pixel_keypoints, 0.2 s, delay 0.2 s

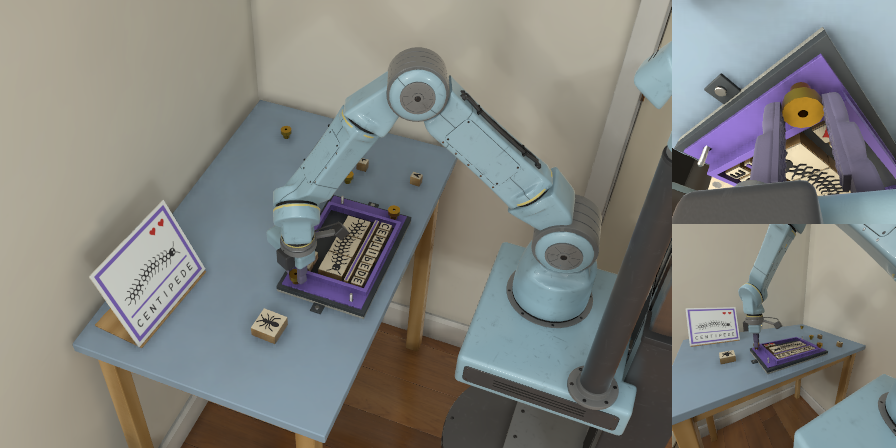R -71 103 1683, 0 70 72, -65 -54 53, 25. Base. Camera 1331, 0 -70 -72

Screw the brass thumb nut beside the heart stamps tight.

R454515499456583503458571497 B500500500
